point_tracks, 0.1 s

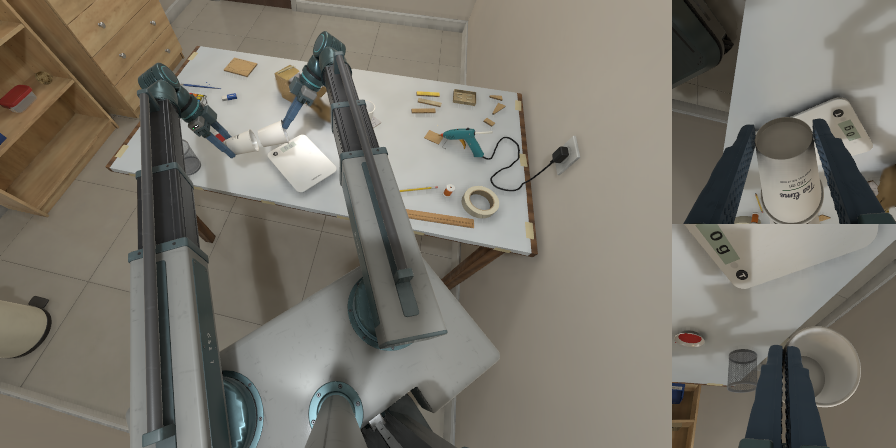R -153 -307 862, -57 59 57, 24 79 -57, 3. L -319 -234 860, 42 42 80, -16 -84 52, 49. Camera 816, 0 -46 -89
0: (304.9, 88.8, 0.793)
1: (284.3, 120.4, 0.868)
2: (285.3, 124.7, 0.855)
10: (198.6, 117.7, 0.763)
11: (230.7, 138.5, 0.878)
12: (229.8, 154.2, 0.842)

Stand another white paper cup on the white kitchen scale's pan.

0: (312.2, 88.1, 0.794)
1: (291.1, 120.0, 0.868)
2: (291.6, 123.6, 0.855)
10: (199.1, 117.5, 0.764)
11: (230.8, 138.8, 0.879)
12: (229.9, 154.2, 0.842)
